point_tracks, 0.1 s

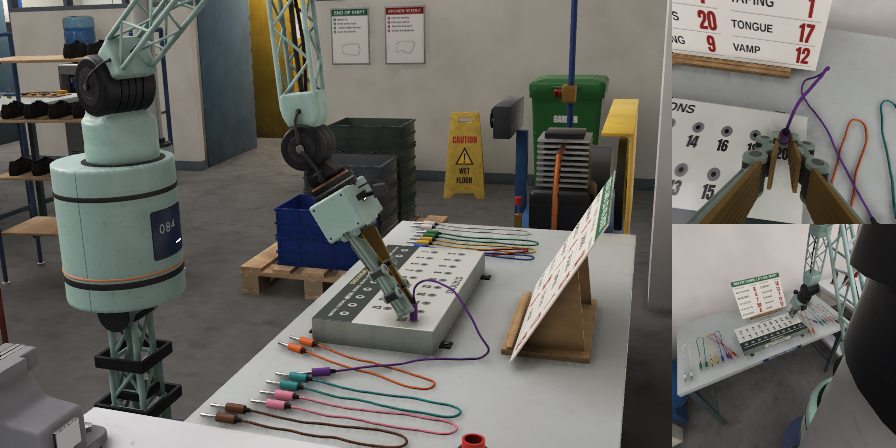R 124 144 1529, 52 85 5, -35 26 -90, 14. Base. Camera 633, -4 -96 -26
0: (368.5, 245.5, 1.523)
1: (404.0, 297.2, 1.544)
2: (399.1, 303.5, 1.514)
base: (0.000, 0.000, 0.000)

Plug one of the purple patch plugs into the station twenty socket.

0: (369.3, 249.0, 1.525)
1: (402.9, 302.4, 1.541)
2: (399.9, 306.2, 1.522)
